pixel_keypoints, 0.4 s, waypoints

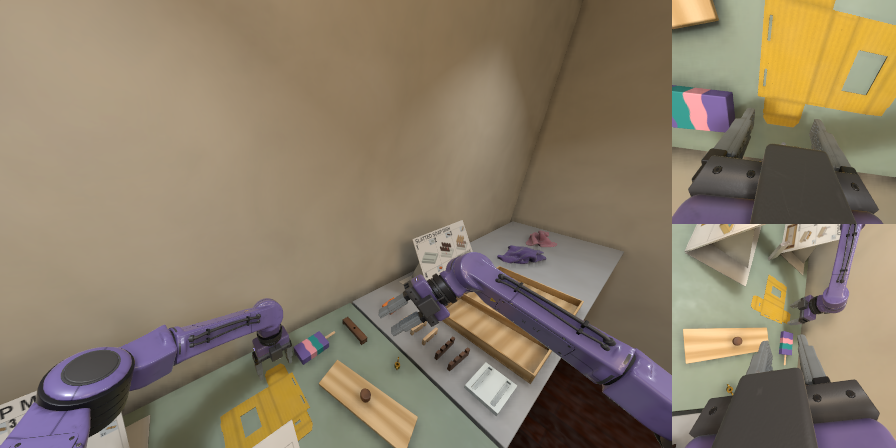R 127 228 528, -78 59 21, -59 -81 7, 38. L -189 439 696, 0 92 39, -83 22 -52, 80. Base. Camera 1587, 0 -92 -39

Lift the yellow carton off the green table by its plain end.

R597603500 L435678524425731527452706518 B500500500
